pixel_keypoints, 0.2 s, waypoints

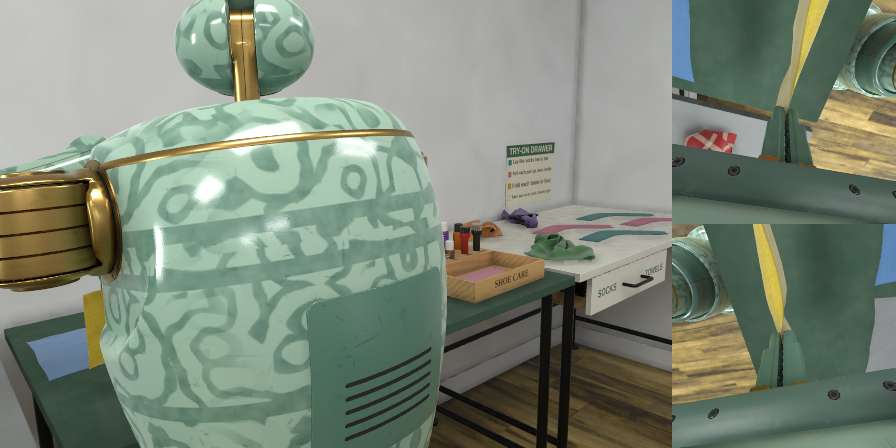R -253 89 993, 3 98 18, -65 -11 75, 2. L -377 109 895, 3 98 18, 65 11 -75, 2. Base. Camera 466, -3 -98 -18

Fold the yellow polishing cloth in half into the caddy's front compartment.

R358474500365572502361569498 L266490500275598502272595498 B500500500
